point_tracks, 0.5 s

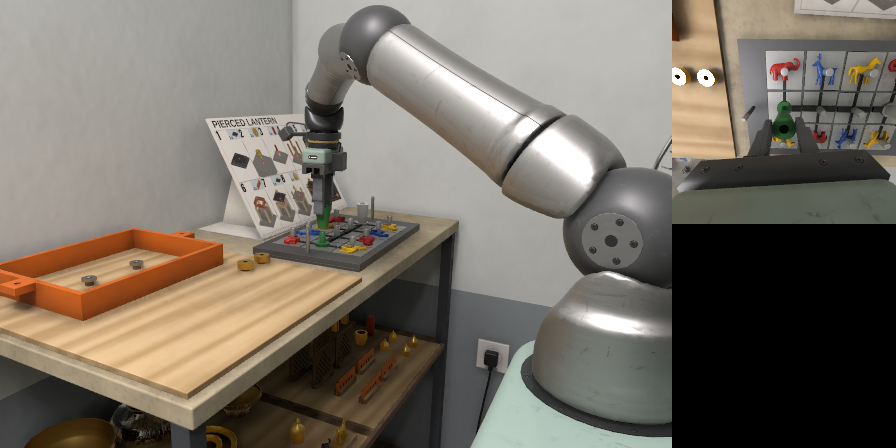R -27 -36 1109, -2 97 23, 35 -21 91, 32. Base. Camera 328, 1 -97 -24
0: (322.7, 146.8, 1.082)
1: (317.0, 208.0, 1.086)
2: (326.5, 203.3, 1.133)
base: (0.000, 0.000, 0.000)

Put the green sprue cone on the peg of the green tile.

0: (322.4, 154.8, 1.086)
1: (317.6, 215.2, 1.095)
2: (325.2, 211.2, 1.134)
